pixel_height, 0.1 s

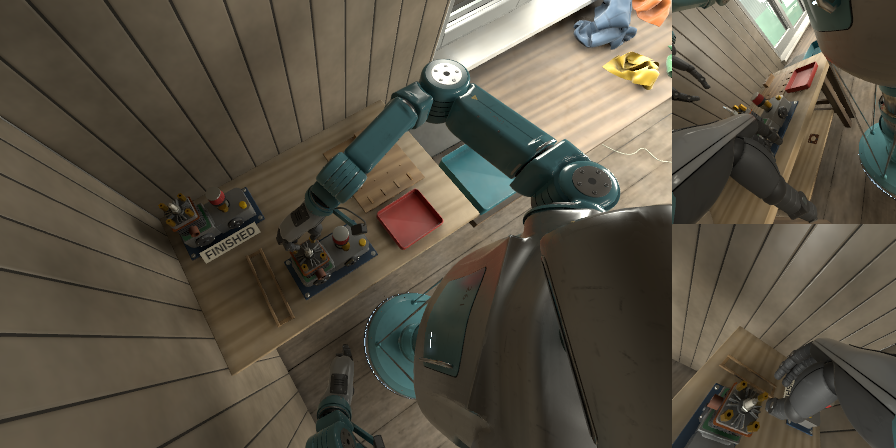R -92 683 216, 2 100 0, -94 2 -35, 28, tips 15 25 125, 24 68 125, 6 68 125. L -4 819 -69, 0 100 0, -5 0 -100, 64, tips 15 7 124, 15 -100 125, 7 -44 75. Base. Camera 993, -3 94 35, 100 3 0

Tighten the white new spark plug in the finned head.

done
